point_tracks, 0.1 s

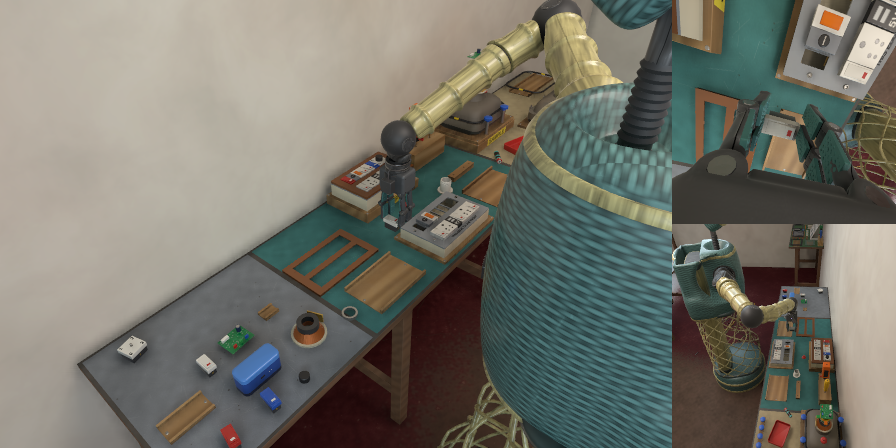R 165 -28 1351, 5 79 61, 73 39 -56, 45. Camera 933, -6 -79 -61
0: (396.3, 175.6, 1.277)
1: (385.9, 208.4, 1.369)
2: (404.8, 217.3, 1.333)

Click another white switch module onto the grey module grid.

0: (407.7, 169.6, 1.298)
1: (398.4, 202.8, 1.388)
2: (414.4, 210.0, 1.357)
